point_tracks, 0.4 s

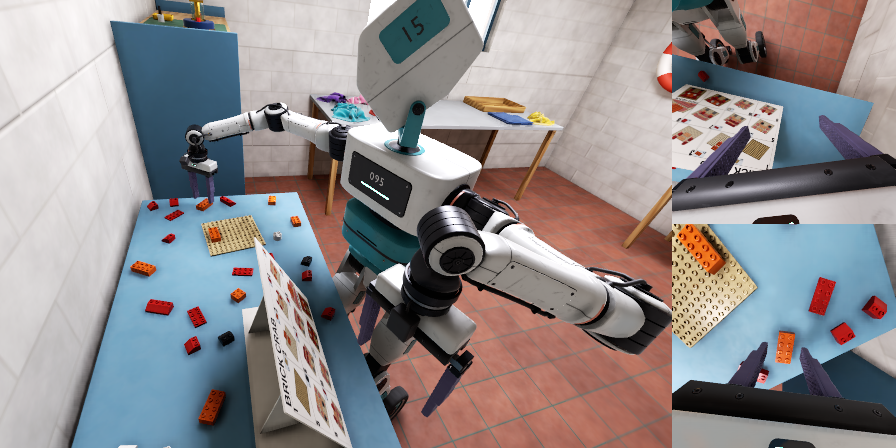R -532 -107 1293, -12 81 57, -93 -29 21, 60. L 93 227 504, -12 81 58, 63 51 -58, 128. Base. Camera 1533, 12 -81 -58
0: (199.0, 169.3, 1.224)
1: (211.1, 199.1, 1.284)
2: (194.2, 193.6, 1.301)
10: (414.6, 319.0, 0.435)
11: (432.1, 407.6, 0.461)
12: (362.3, 333.8, 0.547)
base: (0.000, 0.000, 0.000)

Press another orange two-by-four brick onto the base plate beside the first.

0: (199.3, 170.2, 1.226)
1: (211.4, 199.9, 1.287)
2: (194.4, 194.4, 1.303)
10: (414.5, 319.0, 0.435)
11: (432.0, 407.6, 0.461)
12: (362.2, 333.8, 0.548)
